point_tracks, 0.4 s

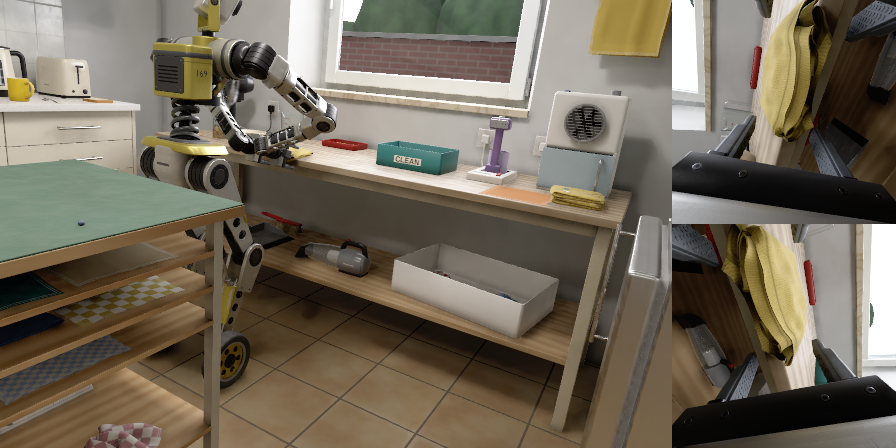R -177 -276 2086, 48 9 87, 23 -97 -3, 75. L -282 -301 2146, 48 9 87, -23 97 2, 75. Base. Camera 1121, 8 -96 -28
0: (275.3, 150.2, 1.981)
1: (289.6, 167.6, 2.087)
2: (295.0, 145.2, 2.084)
10: (251.3, 146.0, 2.041)
11: (266.3, 163.2, 2.147)
12: (271.4, 141.5, 2.145)
base: (0.000, 0.000, 0.000)

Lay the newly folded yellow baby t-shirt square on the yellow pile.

0: (276.2, 150.2, 1.986)
1: (290.4, 167.7, 2.092)
2: (295.7, 145.3, 2.090)
10: (252.3, 145.9, 2.046)
11: (267.3, 163.1, 2.152)
12: (272.3, 141.5, 2.150)
